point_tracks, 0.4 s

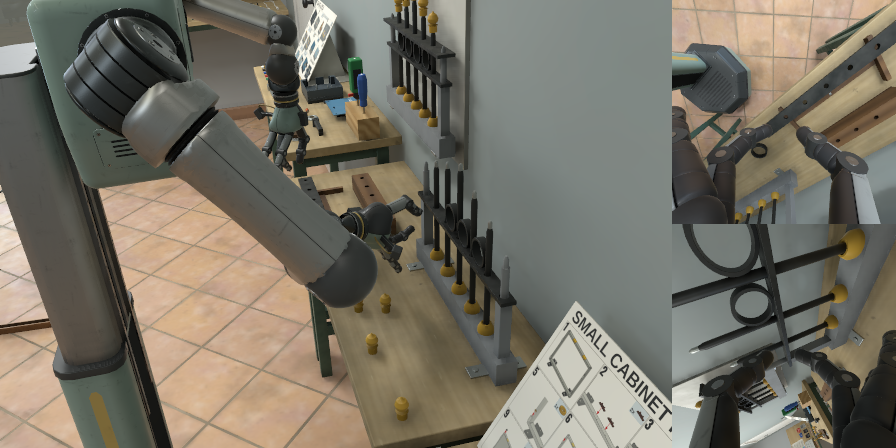R 155 -6 1324, 76 -8 64, -29 84 45, 24, tips 0 -21 145, 23 103 129, 0 20 146, -23 101 131. L -104 -154 1594, 8 87 48, 55 -44 71, 27, tips 0 24 145, 23 -102 129, 0 -22 147, -23 -102 129. Base. Camera 1618, -8 -87 -48
0: (367.7, 224.8, 1.247)
1: (414.3, 211.0, 1.314)
2: (406.9, 229.1, 1.334)
3: (0.000, -0.021, 0.145)
4: (0.023, 0.103, 0.129)
5: (0.000, 0.020, 0.146)
6: (-0.023, 0.101, 0.131)
10: (287.2, 113.8, 1.536)
11: (298.6, 156.8, 1.611)
12: (287.1, 163.9, 1.577)
13: (0.000, 0.024, 0.145)
14: (0.023, -0.102, 0.129)
15: (0.000, -0.022, 0.147)
16: (-0.023, -0.102, 0.129)
base: (0.000, 0.000, 0.000)

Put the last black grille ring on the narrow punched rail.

0: (363.6, 221.4, 1.298)
1: (401.2, 225.7, 1.385)
2: (387.0, 239.1, 1.400)
4: (0.023, 0.104, 0.128)
5: (0.000, 0.019, 0.146)
6: (-0.023, 0.103, 0.129)
10: (287.2, 113.8, 1.536)
11: (298.6, 156.8, 1.611)
12: (287.1, 164.0, 1.577)
14: (0.023, -0.103, 0.129)
15: (0.000, -0.021, 0.147)
base: (0.000, 0.000, 0.001)
